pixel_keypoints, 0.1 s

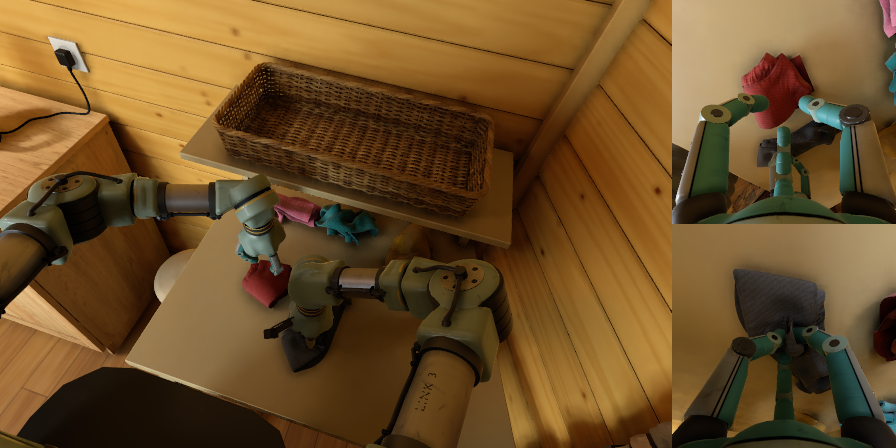R -58 244 875, -7 61 79, -5 -79 61, 7, tips 0 -3 146, 10 11 147, -13 8 145. L -156 77 896, -4 52 86, 43 -76 48, 40, tips 0 28 146, 24 -14 146, -24 -14 146. Base. Camera 874, 7 -61 -79

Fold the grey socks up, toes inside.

R475628506474684493473643518t500534472i462473459m536479465 L425509500t500500500i501500500m500500500 B500500500
